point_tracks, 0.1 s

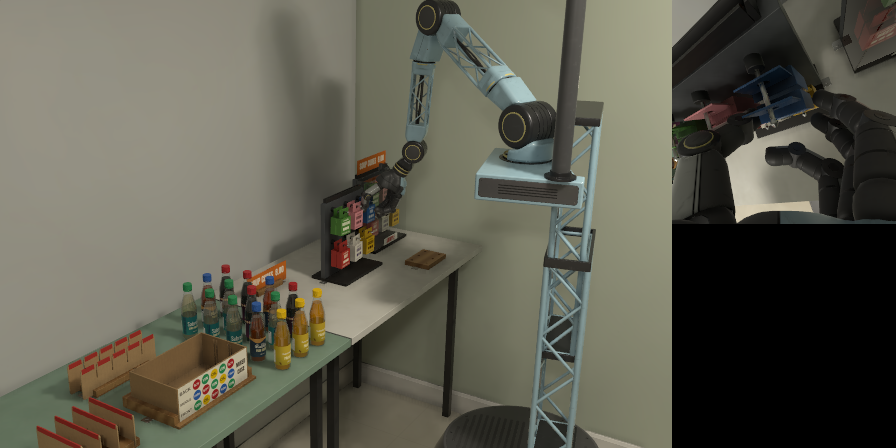R 133 -51 2932, -53 76 39, 77 22 60, 60, tips 0 -39 176, 30 42 178, 0 45 178, -30 -10 144. Base. Camera 1901, 0 -95 -31
0: (389.3, 183.8, 2.886)
1: (363.1, 206.6, 2.908)
2: (379.2, 211.7, 2.957)
3: (0.000, -0.039, 0.176)
4: (0.030, 0.042, 0.178)
5: (0.000, 0.045, 0.178)
6: (-0.030, -0.010, 0.144)
base: (0.000, 0.000, 0.000)

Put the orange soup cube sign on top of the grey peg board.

4: (0.030, 0.043, 0.179)
5: (0.000, 0.044, 0.178)
6: (-0.030, -0.005, 0.149)
